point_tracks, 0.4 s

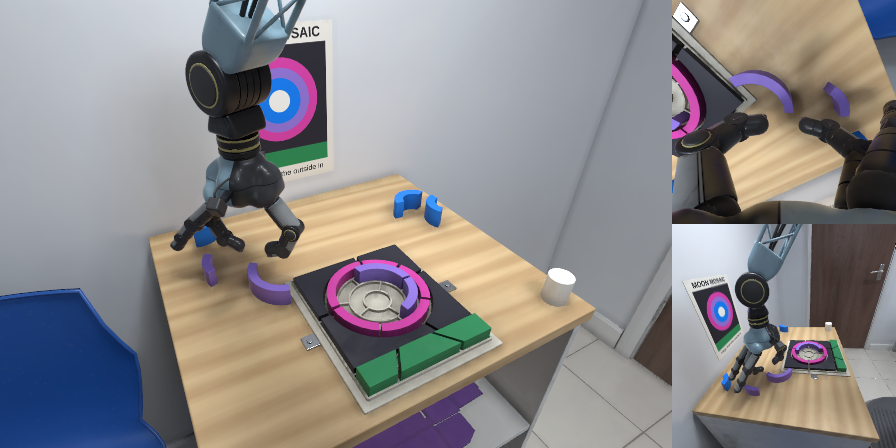R -135 44 681, 1 84 55, -96 -14 23, 37, tips 0 -31 158, 30 125 157, 0 29 160, -30 124 157. Base. Camera 470, -1 -84 -55
0: (244.6, 185.7, 0.616)
1: (270.0, 252.1, 0.675)
2: (238.7, 247.0, 0.688)
3: (0.000, -0.031, 0.158)
4: (0.030, 0.125, 0.157)
5: (0.000, 0.029, 0.160)
6: (-0.030, 0.124, 0.157)
base: (0.000, 0.000, 0.000)

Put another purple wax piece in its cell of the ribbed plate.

0: (191.3, 186.0, 0.619)
1: (223.5, 245.7, 0.693)
2: (188.4, 252.3, 0.679)
3: (0.000, -0.032, 0.158)
4: (0.030, 0.125, 0.156)
